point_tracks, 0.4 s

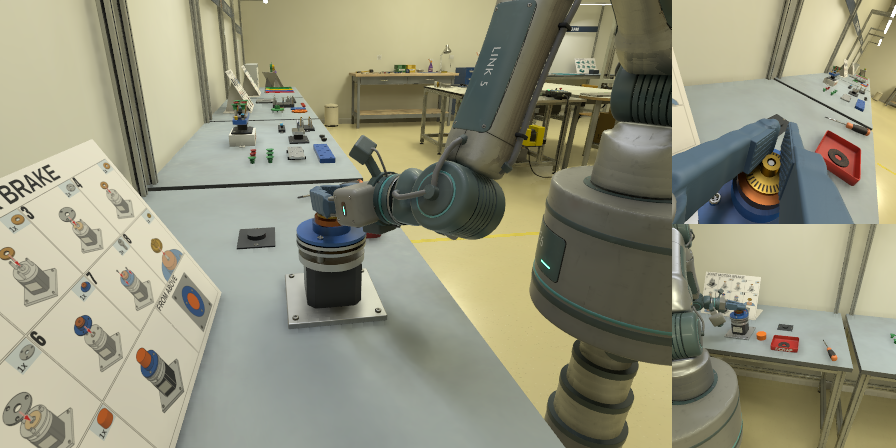R -18 -43 641, -60 -8 80, 79 -26 56, 7. Base. Camera 376, 0 -92 -38
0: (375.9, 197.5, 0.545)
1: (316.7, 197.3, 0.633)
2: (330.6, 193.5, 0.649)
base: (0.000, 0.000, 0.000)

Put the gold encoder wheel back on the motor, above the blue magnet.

0: (375.9, 197.6, 0.545)
1: (306.0, 200.4, 0.622)
2: (340.5, 191.0, 0.660)
